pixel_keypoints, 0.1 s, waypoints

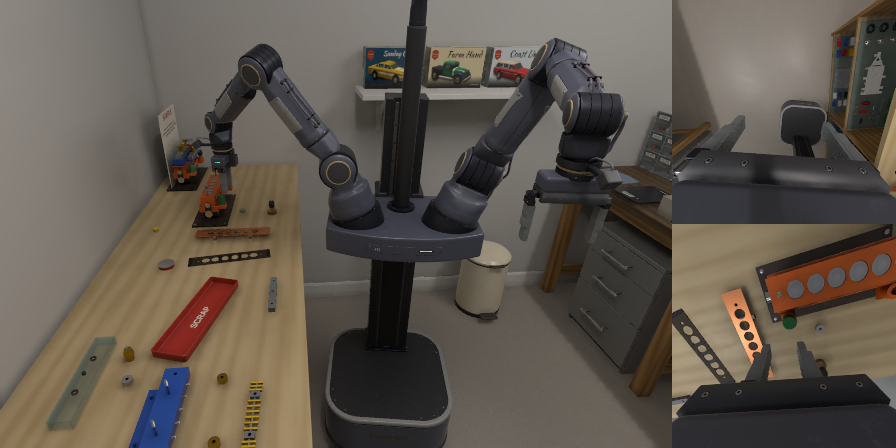R -376 -130 1419, -1 88 47, 7 -46 88, 36. L 414 20 771, -1 88 47, -100 -4 6, 110. Base. Camera 697, 1 -88 -47

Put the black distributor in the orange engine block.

R399403493399458493404449493 L736425500683512500754516500 B500500500
